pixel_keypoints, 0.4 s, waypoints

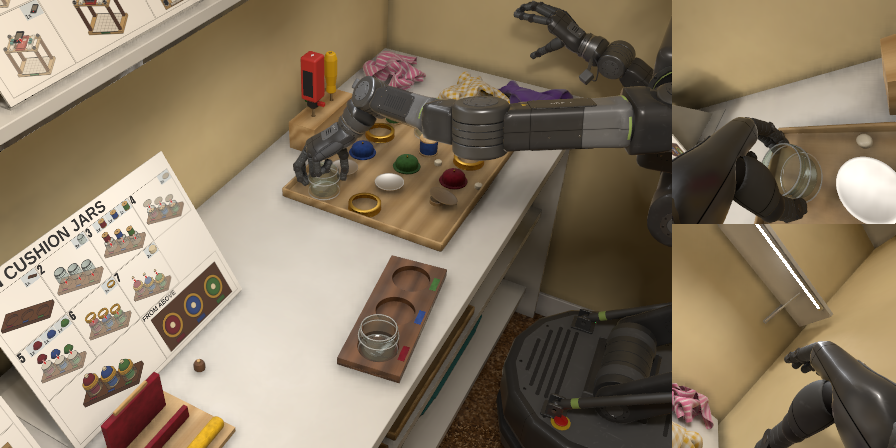R 469 -465 1922, -70 -5 72, -44 -77 -47, 96, tips 15 -12 123, 21 106 124, 4 106 125, -13 107 122, -28 104 102. L -26 -103 1691, 1 78 63, 99 -7 8, 66, tips 15 -6 125, 24 -87 125, 6 -87 126, -10 -41 66, -21 -39 60. Base. Camera 1025, 0 -78 -63

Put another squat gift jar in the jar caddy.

R733206500696247500681185500t500500500i500500500r500500500 L486357500503425499471429500t501480499i499509500m500509498r500500497l501500497 B500499500
